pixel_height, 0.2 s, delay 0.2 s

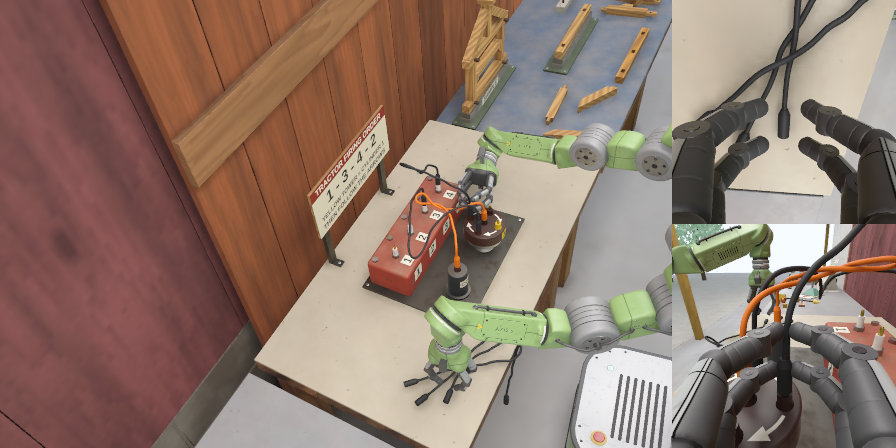R 168 1269 1209, -40 2 -92, -92 -1 40, 2, tips 19 -6 148, 18 12 148, -18 12 146, -18 -12 146. L 51 1368 741, 0 100 0, 89 0 -45, 26, tips 19 21 147, 18 -21 147, -18 -21 147, -18 21 147. Base. Camera 1423, -12 73 68, 99 16 0

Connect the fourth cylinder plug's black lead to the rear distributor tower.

R470200160500500500498t500531478i500456469m500462474r500540473 L450376055500500500501t500501500i500500500m500500500r500500500
